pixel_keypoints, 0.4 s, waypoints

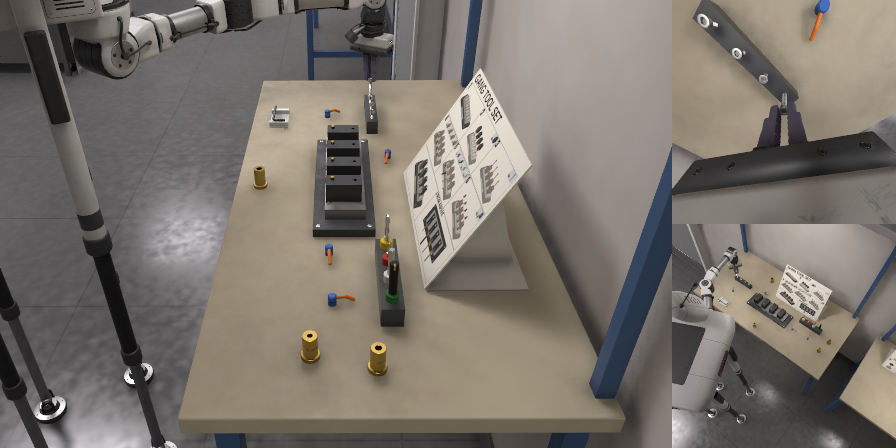R 98 -416 1720, 1 81 58, -87 -29 41, 11. Base. Camera 1610, 0 -82 -57

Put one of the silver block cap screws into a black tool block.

R535189474536256476530254473 B500500500
